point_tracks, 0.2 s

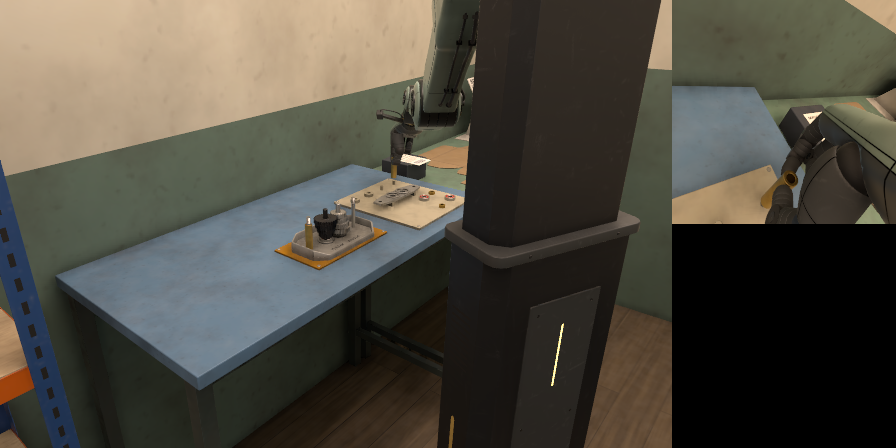R 182 -187 1712, -12 91 41, 3 -41 91, 3, tips 23 40 128, 24 71 130, 8 53 78, -13 50 70. Base. Camera 593, -2 -91 -40
0: (399.8, 125.6, 1.664)
1: (393.6, 164.3, 1.702)
2: (393.1, 162.1, 1.723)
3: (0.023, 0.040, 0.128)
4: (0.024, 0.071, 0.130)
5: (0.008, 0.053, 0.078)
6: (-0.013, 0.050, 0.070)
base: (0.000, 0.000, 0.000)

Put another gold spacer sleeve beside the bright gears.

0: (398.4, 116.7, 1.636)
1: (392.3, 156.3, 1.675)
2: (391.5, 154.4, 1.693)
3: (0.023, 0.050, 0.124)
4: (0.026, 0.060, 0.125)
5: (0.008, 0.053, 0.076)
6: (-0.013, 0.050, 0.068)
base: (0.000, 0.000, -0.001)
